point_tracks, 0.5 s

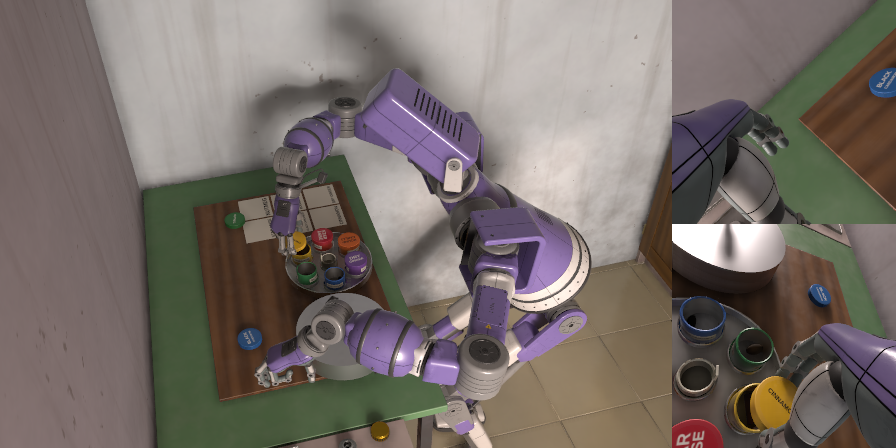R -108 43 1920, 12 57 81, -31 80 -51, 52, tips 15 11 124, 24 78 125, 6 79 125, -10 43 56. L -100 328 1563, 5 74 67, 100 -4 -3, 79, tips 15 1 125, 24 -93 126, 6 -94 126, -10 -40 66. Base. Camera 1396, -5 -75 -67
0: (285.5, 212.8, 1.822)
1: (298.2, 228.3, 1.938)
2: (288.8, 250.7, 1.901)
3: (0.015, 0.011, 0.124)
4: (0.024, 0.078, 0.125)
5: (0.006, 0.079, 0.125)
6: (-0.010, 0.043, 0.056)
10: (282.4, 341.1, 1.483)
11: (311.1, 376.1, 1.562)
12: (264.8, 377.9, 1.564)
13: (0.015, 0.001, 0.125)
14: (0.024, -0.093, 0.126)
15: (0.006, -0.094, 0.126)
16: (-0.010, -0.040, 0.066)
base: (0.000, 0.000, 0.000)

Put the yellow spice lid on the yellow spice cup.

0: (290.5, 217.3, 1.827)
1: (302.1, 234.7, 1.939)
2: (294.7, 252.6, 1.909)
3: (0.017, 0.028, 0.123)
4: (0.023, 0.071, 0.124)
5: (0.006, 0.071, 0.123)
10: (282.3, 341.2, 1.483)
11: (311.1, 376.1, 1.562)
12: (264.7, 377.9, 1.564)
